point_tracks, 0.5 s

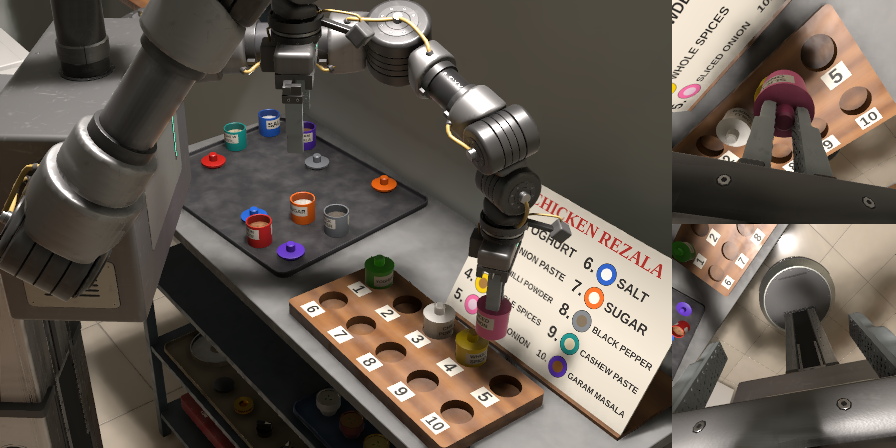R -49 -136 1304, 1 83 56, -4 55 -83, 110. L 246 114 1527, 0 83 56, -35 52 -78, 16. Base. Camera 1110, 0 -83 -56
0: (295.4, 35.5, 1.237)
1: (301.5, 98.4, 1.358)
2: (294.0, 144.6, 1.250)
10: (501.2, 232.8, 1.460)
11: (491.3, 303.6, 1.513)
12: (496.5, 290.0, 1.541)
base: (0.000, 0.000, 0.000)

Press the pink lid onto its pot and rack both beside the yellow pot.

0: (295.4, 35.7, 1.237)
1: (301.5, 98.5, 1.358)
2: (294.0, 144.7, 1.250)
10: (519.1, 275.2, 1.439)
11: (510.0, 342.3, 1.497)
12: (512.8, 334.1, 1.513)
